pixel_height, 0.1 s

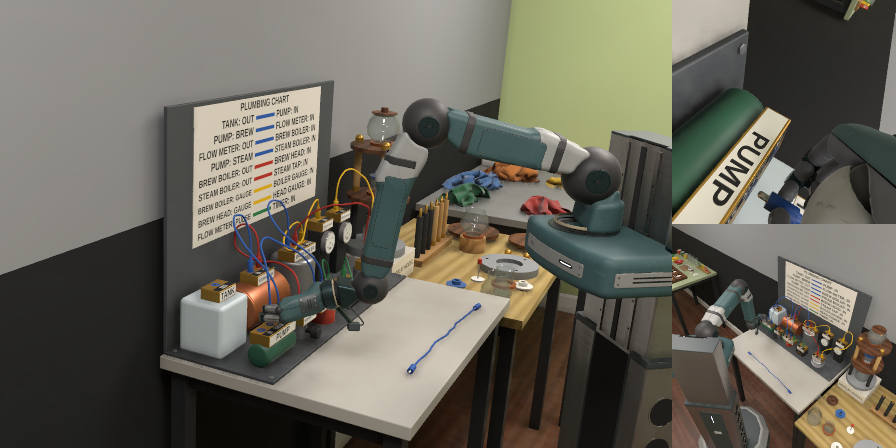R -109 665 1618, -71 33 62, -65 3 -76, 1, tips 17 34 106, 19 56 108, 7 45 63. Base. Camera 777, 2 27 96, 100 -6 0

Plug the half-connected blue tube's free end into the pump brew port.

R266312108497501502499t504526482i507474477m500500500
